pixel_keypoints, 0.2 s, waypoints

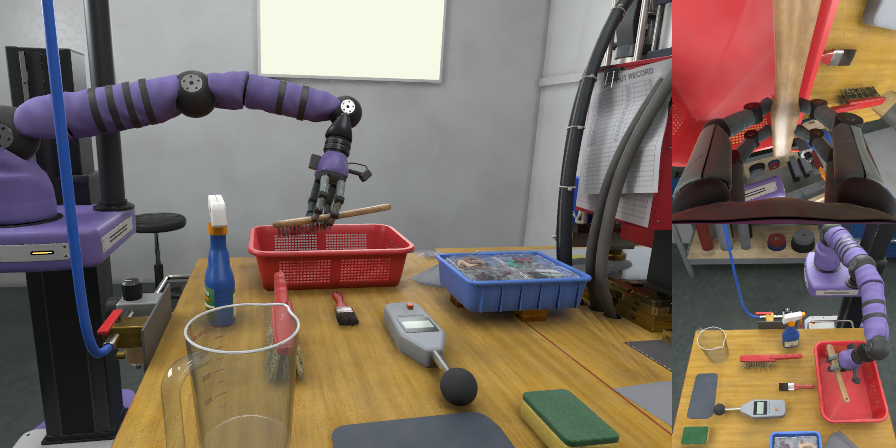R -32 -11 1011, -21 96 -16, 28 -10 -95, 19, tips 18 -18 145, 18 17 145, -18 19 145, -18 -21 147. Camera 359, 2 -98 -22

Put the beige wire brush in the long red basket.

R494415520480491513483490528t500522489i500473487m500467483r500537480
